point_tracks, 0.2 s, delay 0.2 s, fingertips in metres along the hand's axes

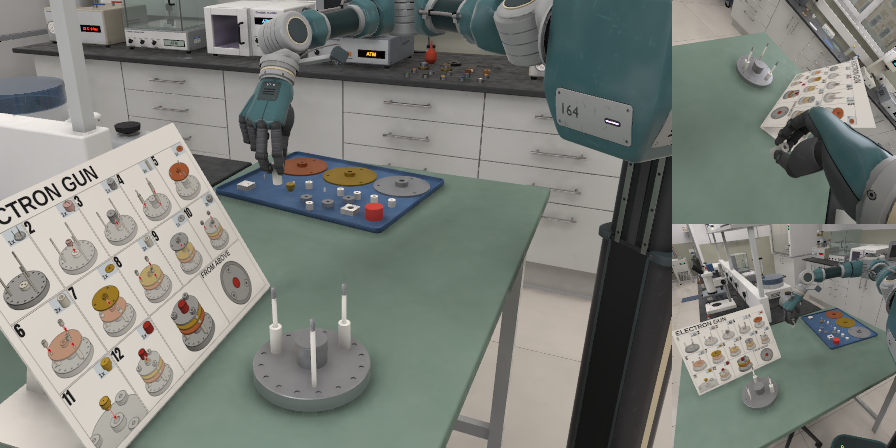R -98 -99 1073, 1 91 41, -25 40 -88, 4, tips 16 38 123, 24 58 124, 4 57 124, -10 43 56, -22 42 51. Base. Camera 523, -1 -91 -41
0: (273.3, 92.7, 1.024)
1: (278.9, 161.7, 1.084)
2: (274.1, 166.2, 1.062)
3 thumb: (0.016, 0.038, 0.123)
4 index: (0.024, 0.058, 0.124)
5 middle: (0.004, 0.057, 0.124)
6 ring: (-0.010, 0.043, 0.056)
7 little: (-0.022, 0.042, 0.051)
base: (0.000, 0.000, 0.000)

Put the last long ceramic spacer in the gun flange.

0: (279.4, 107.9, 0.931)
1: (284.5, 183.2, 0.988)
2: (281.1, 187.7, 0.970)
3 thumb: (0.018, 0.055, 0.116)
4 index: (0.021, 0.050, 0.121)
5 middle: (0.006, 0.049, 0.120)
6 ring: (-0.011, 0.043, 0.056)
7 little: (-0.021, 0.041, 0.052)
